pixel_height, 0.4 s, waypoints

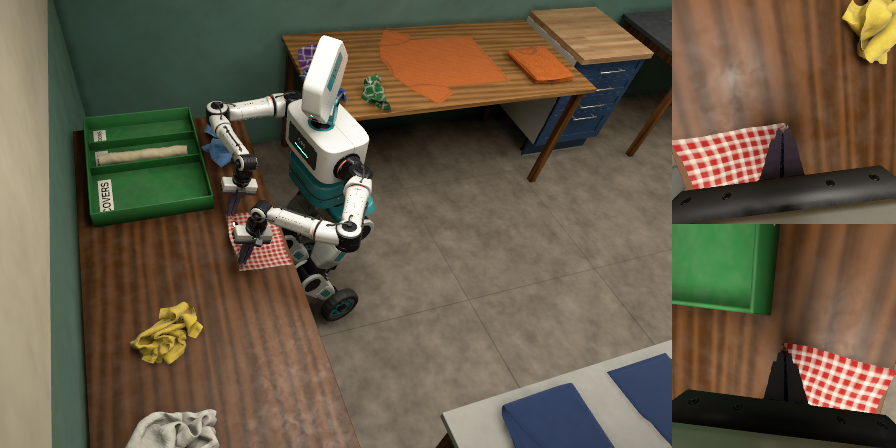R -220 1559 1401, -24 97 -8, 92 25 29, 2. L -146 1557 1170, -24 97 -8, -92 -26 -30, 2. Base. Camera 1606, 9 74 66, 99 -12 0

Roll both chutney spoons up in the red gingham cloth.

R233212037497500512498 L246261039496500512498 B500500500
